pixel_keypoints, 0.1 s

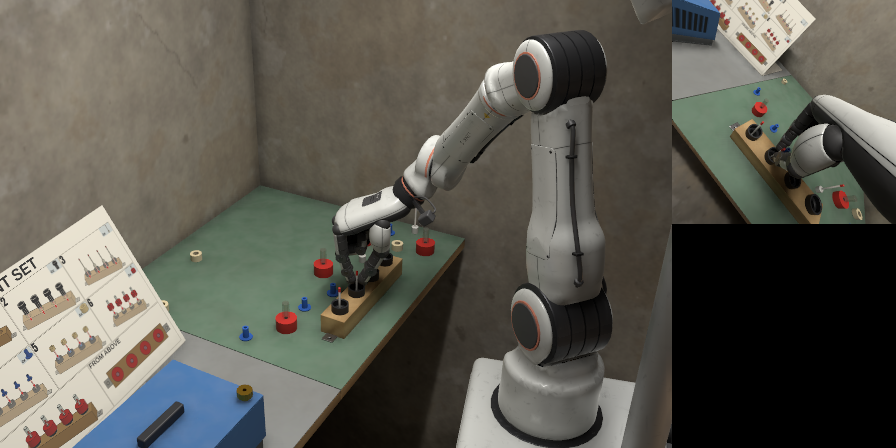R 40 100 1595, -7 85 52, -99 -14 9, 0, tips 21 53 176, 23 75 178, 9 64 89, -14 60 80, -31 59 72. Base. Camera 959, -1 -87 -49

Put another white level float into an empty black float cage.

R524498500526576500513574500t500498500i500502500m500500500r500500500l501500500 B500500500
